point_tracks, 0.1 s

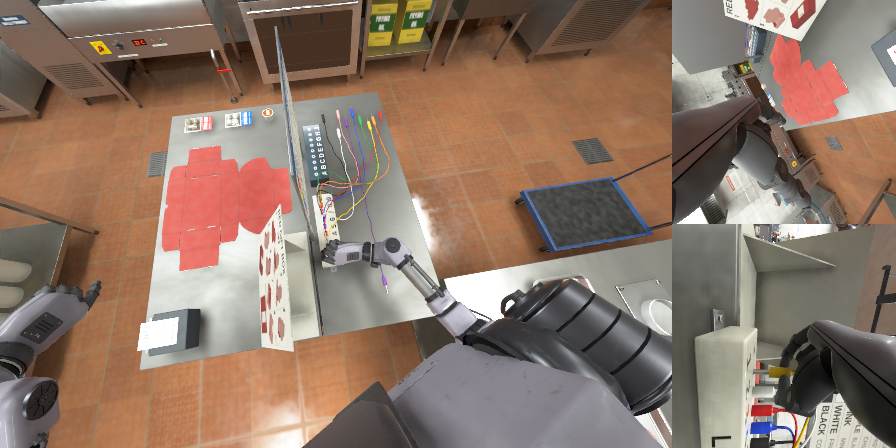R -36 77 791, -70 -39 60, -71 45 -54, 1, tips 14 34 108, 22 56 109, 5 45 62, -12 43 55, -28 41 51. L -573 160 464, -77 -19 60, -59 57 -57, 71, tips 15 12 123, 26 -104 124, 5 -44 74, -11 -40 66, -27 -37 59. Base. Head -34 69. Camera 843, 0 -36 -93
0: (349.9, 261.4, 0.720)
1: (326.9, 243.2, 0.797)
2: (322.5, 246.3, 0.786)
3: (0.014, 0.034, 0.108)
4: (0.022, 0.056, 0.109)
5: (0.005, 0.045, 0.062)
6: (-0.012, 0.043, 0.055)
7: (-0.028, 0.041, 0.051)
10: (60.1, 327.6, 0.391)
11: (27.9, 318.1, 0.438)
12: (85.1, 284.1, 0.490)
13: (0.015, 0.012, 0.123)
14: (0.026, -0.104, 0.124)
15: (0.005, -0.044, 0.074)
16: (-0.011, -0.040, 0.066)
17: (-0.027, -0.037, 0.059)
base: (0.000, 0.000, 0.000)
head: (-0.601, 1.201)

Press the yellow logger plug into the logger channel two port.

0: (350.1, 261.6, 0.723)
1: (327.1, 243.6, 0.800)
2: (323.0, 246.5, 0.790)
3: (0.016, 0.043, 0.104)
4: (0.021, 0.049, 0.105)
6: (-0.012, 0.043, 0.056)
7: (-0.028, 0.041, 0.050)
10: (60.1, 327.6, 0.391)
11: (27.8, 318.2, 0.438)
12: (85.2, 284.0, 0.490)
16: (-0.011, -0.039, 0.066)
